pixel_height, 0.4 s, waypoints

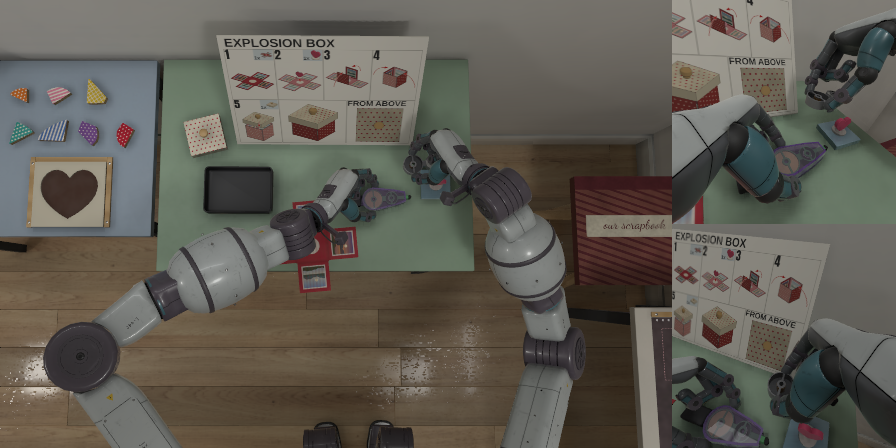R 178 1218 281, -46 89 -4, -9 0 100, 23, tips 21 28 153, 23 85 155, 9 56 79. L 81 1292 214, 63 78 -5, -12 3 -99, 34, tips 24 -20 153, 23 -92 154, 9 -56 79. Base. Camera 1317, 0 99 12, 100 0 0

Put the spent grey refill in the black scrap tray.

R394164098500501501485t501507499i501492499m500500500 L367198071500500499515t498510500i499487500m500501512 B501500500
